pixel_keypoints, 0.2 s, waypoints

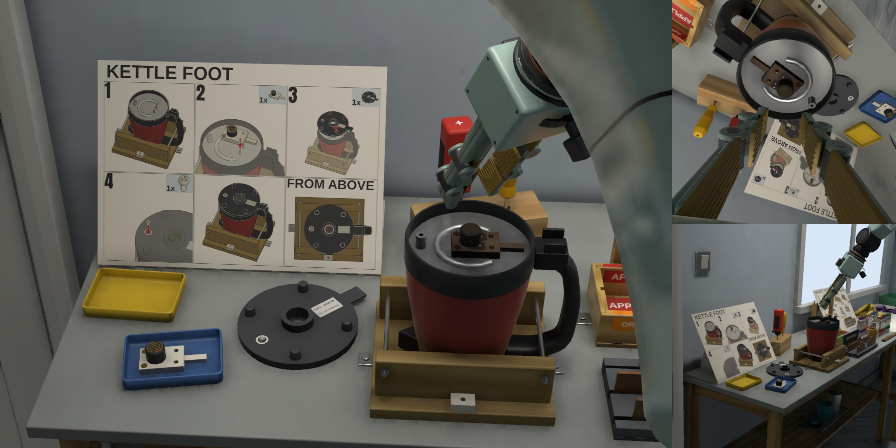R 160 -50 1262, -23 43 88, -89 27 -36, 45. Camera 1007, -1 -80 -59

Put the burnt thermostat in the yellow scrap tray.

R676358499662426499614448499
